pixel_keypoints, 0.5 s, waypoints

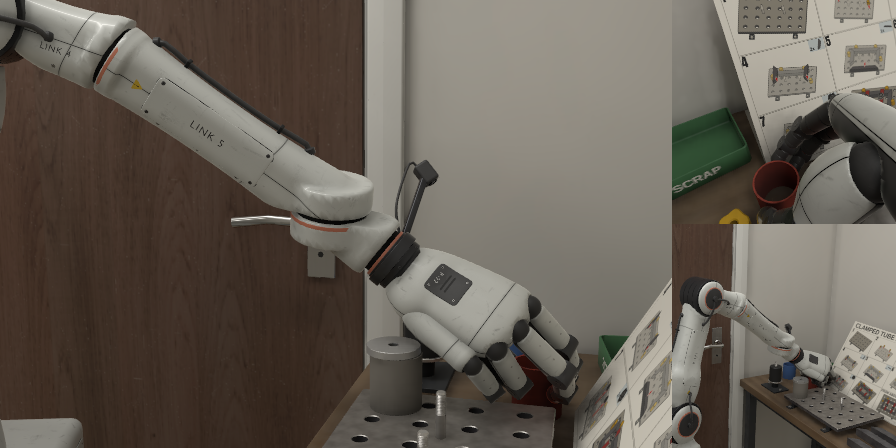R 221 163 972, 53 68 51, 58 15 -80, 50, tips 21 30 177, 34 101 178, 9 101 178, -14 57 94, -30 55 84. Camera 388, -1 -98 -18

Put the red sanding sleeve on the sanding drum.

R649615500679707493714728507t501515497i498492498m500493497r500500495l501501495
